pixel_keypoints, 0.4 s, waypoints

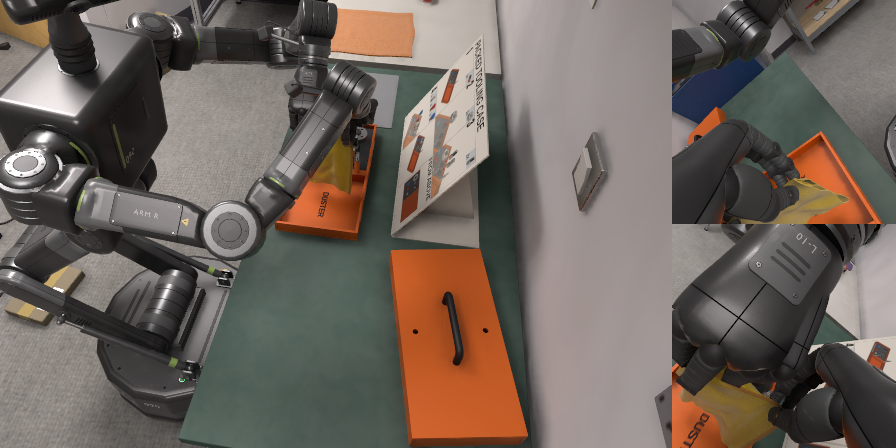R 23 -181 1044, -1 65 76, 17 -75 64, 0, tips 16 39 125, 23 54 125, 5 50 126, -10 43 56, -22 41 51. L -69 -195 1054, 0 65 76, 17 -75 64, 0, tips 14 -37 125, 23 -53 125, 7 -51 126, -10 -43 56, -22 -42 51. Base. Camera 862, 0 -64 -77

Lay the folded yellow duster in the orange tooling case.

R514310553511383549513374549t501519493i499493497m501489495r500500500l500500500 L467302553471366549469375549t502480492i498508497m499509495r500500500l500500500 B500500500
